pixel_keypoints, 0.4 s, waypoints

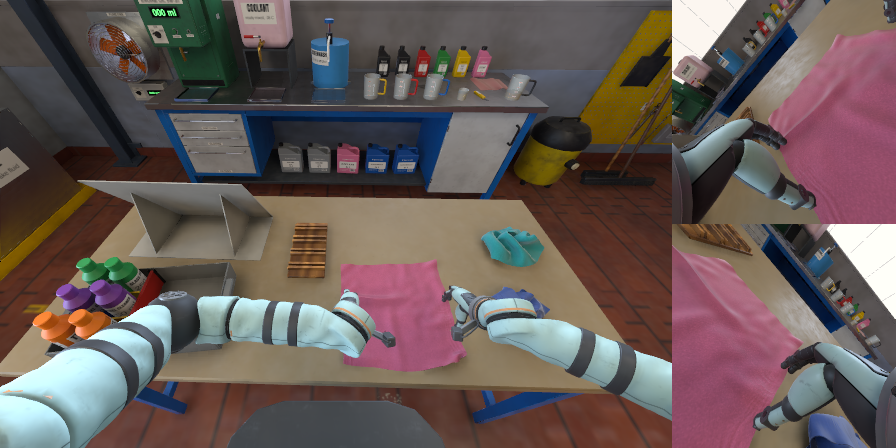R 287 222 632, 0 70 72, -2 -72 70, 67, tips 13 1 106, 18 79 106, 3 83 105. L 35 228 624, 1 69 72, -1 72 -69, 69, tips 13 1 105, 18 -79 105, 4 -82 105. Base. Head 0 45. Camera 1505, 0 -69 -72

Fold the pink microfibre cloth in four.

R632581503619643509609600497t500506499i500495499m500490500 L515587507514648513513604499t500494499i500507500m500509500 B500500500
